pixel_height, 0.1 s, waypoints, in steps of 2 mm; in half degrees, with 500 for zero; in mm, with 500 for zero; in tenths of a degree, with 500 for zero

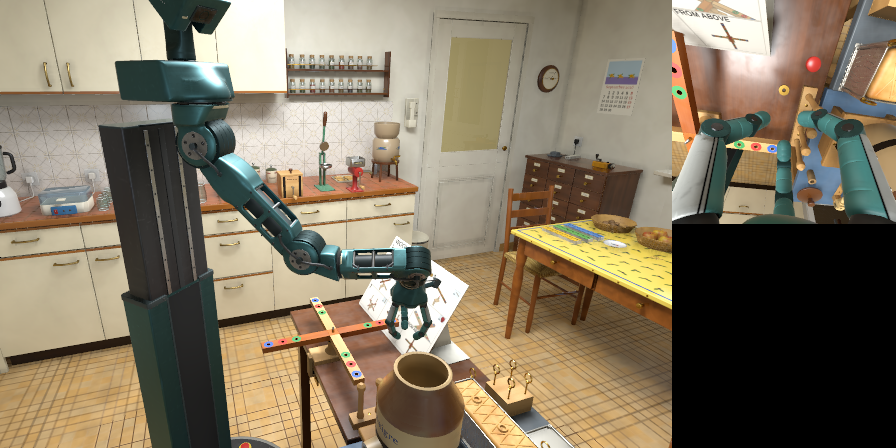R 189 624 908, 0 100 0, -3 0 -100, 38, tips 0 -27 153, 24 14 153, -23 14 152. Base. Camera 1599, 0 34 94, 100 0 0

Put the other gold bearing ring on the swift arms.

R405333483500502500500t500500500i500500500m500500500 B500500500
